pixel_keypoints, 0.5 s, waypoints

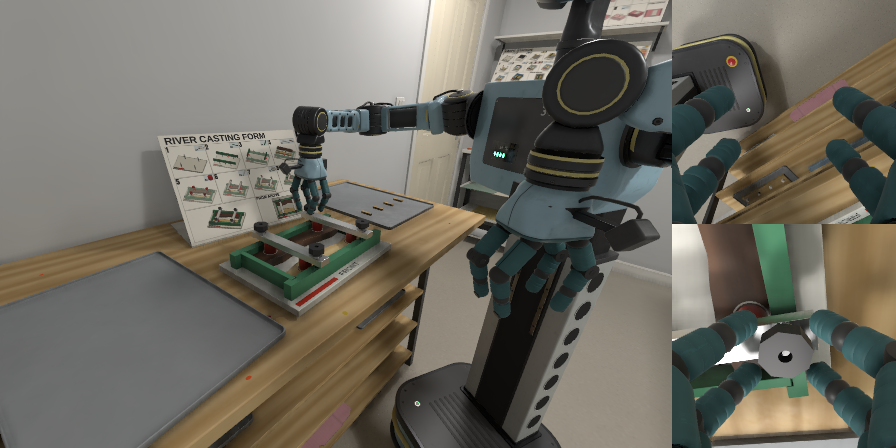R -71 -50 820, -4 92 39, -69 -31 65, 29, tips 19 -23 131, 19 22 131, -19 23 131, -19 -23 131. L 215 82 352, -3 92 39, -98 4 -17, 56, tips 19 36 131, 19 -36 131, -19 -36 131, -19 36 131. Base. Camera 376, 4 -92 -39

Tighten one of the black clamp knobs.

R474406500480470529466473471t500500500i500500500m500500500r500500500 L713456500651606499711598501i500500500m500500500r500500500 B500500500
